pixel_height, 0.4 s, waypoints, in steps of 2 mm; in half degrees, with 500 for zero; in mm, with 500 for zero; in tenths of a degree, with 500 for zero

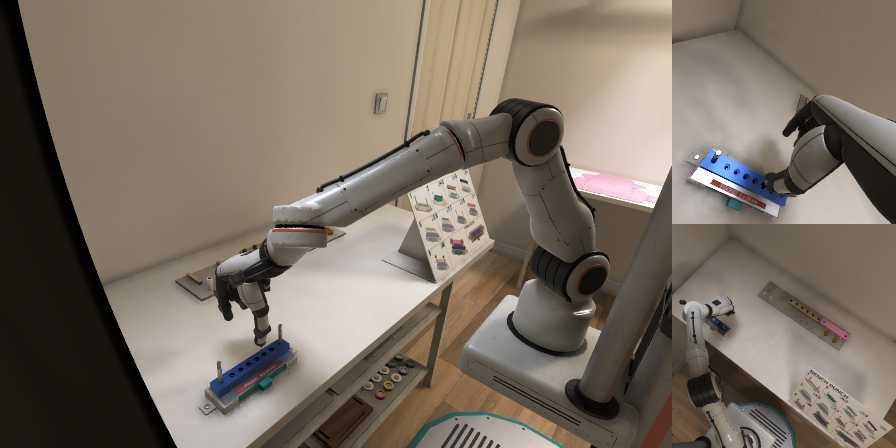R -153 520 647, 0 100 2, -75 -1 66, 55, tips 22 12 177, 21 115 178, 9 62 106, -14 57 94, -30 55 84. Base. Camera 1406, 3 41 91, 100 -7 0

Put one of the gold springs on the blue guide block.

R238310442501500502476t500516500i500480500m500499499r500500500l500500500 B500500500
